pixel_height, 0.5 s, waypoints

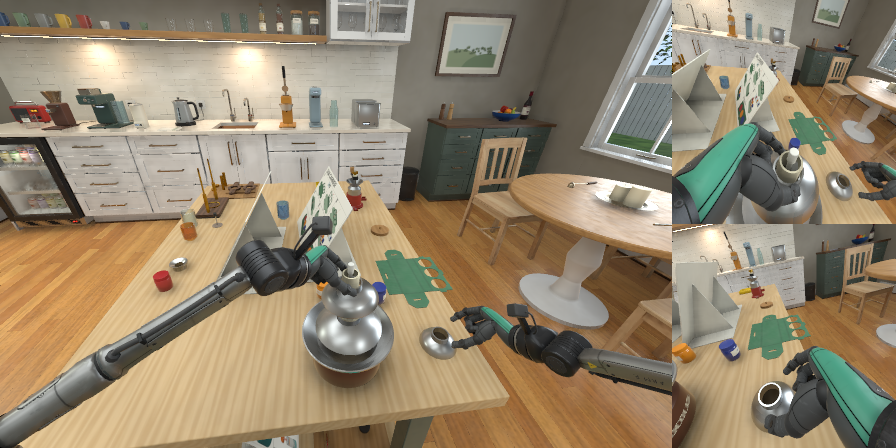R 304 551 443, -68 70 23, 32 0 95, 43, tips 15 7 124, 15 86 126, 6 44 74, -10 40 66, -22 39 60. L 30 374 421, 70 71 8, 13 -2 -99, 28, tips 15 -16 124, 15 -73 125, 6 -45 63, -10 -43 56, -22 -42 51. Base. Camera 618, 1 50 87, 100 -1 0

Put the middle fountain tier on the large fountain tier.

R455329067500500500499t500500500i500500500m500500500r500500500l500500500 L347284232500500500485t503478496i503521495m500500500r500500500l500500500 B500500500
